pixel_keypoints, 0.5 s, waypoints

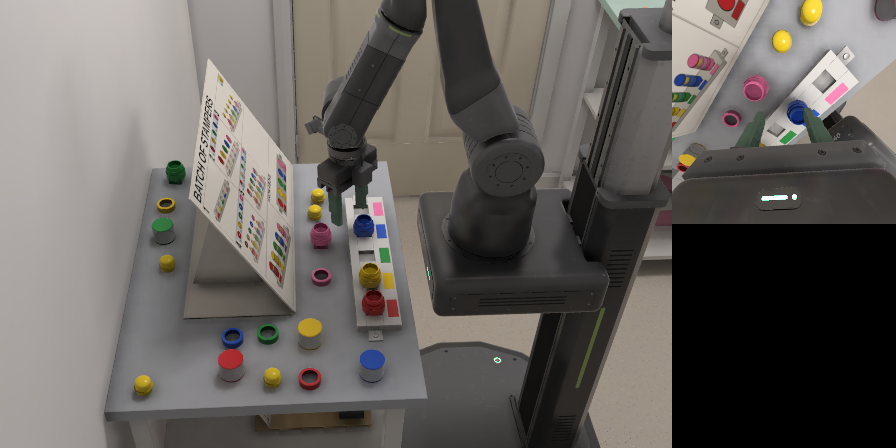R 24 -26 1454, 4 78 63, 67 -49 56, 56. Base. Camera 1013, 0 -75 -66

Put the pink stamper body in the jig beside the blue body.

R483410493470506493497471498 B500500500
